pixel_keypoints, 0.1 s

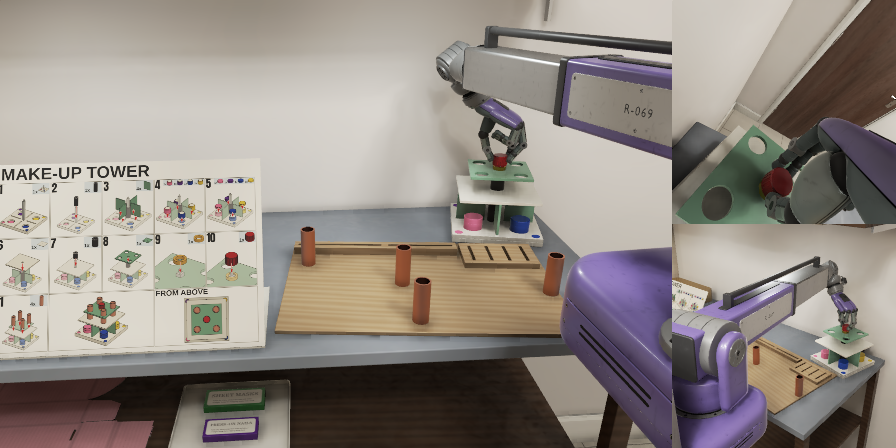R 361 -149 1270, 1 91 41, 99 5 -13, 22, tips 14 28 122, 24 64 123, 6 65 122, -8 28 65, -17 31 57. Base. Camera 538, -1 -92 -39

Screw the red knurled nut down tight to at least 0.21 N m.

R669315501655396499671397499t501499500m500500500l501500500 B500500500
